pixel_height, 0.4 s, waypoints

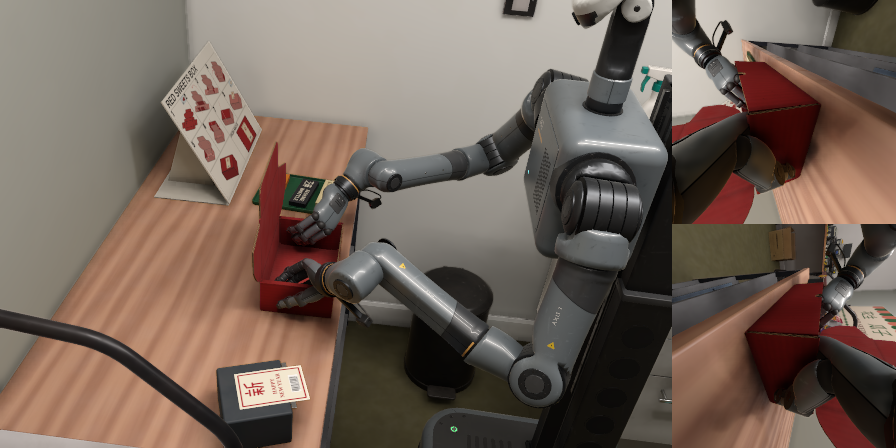R -28 899 1261, -75 66 9, -12 0 -99, 5, tips 15 36 123, 24 57 124, 6 58 123, -14 59 120. L -50 898 1035, -77 64 1, -9 -9 -99, 3, tips 17 -35 123, 24 -55 124, 6 -54 124, -13 -53 120. Base. Camera 931, 3 56 82, 100 -6 0

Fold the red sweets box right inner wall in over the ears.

R293231032500505500495t500507498i500497498m500498499r500499500 L271292033501506501497t503479492i500508497m500506497r500502499
